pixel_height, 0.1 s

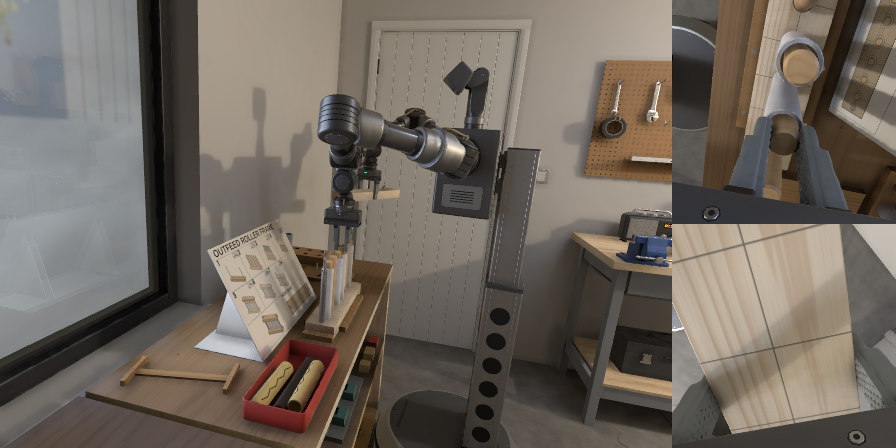R 162 254 1827, 0 100 0, -68 0 74, 85. L 38 337 1208, 1 100 0, -97 1 26, 21. Camera 545, 1 21 98, 100 -6 0

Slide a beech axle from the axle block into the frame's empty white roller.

R367194292500500500490 L341247203500500500490
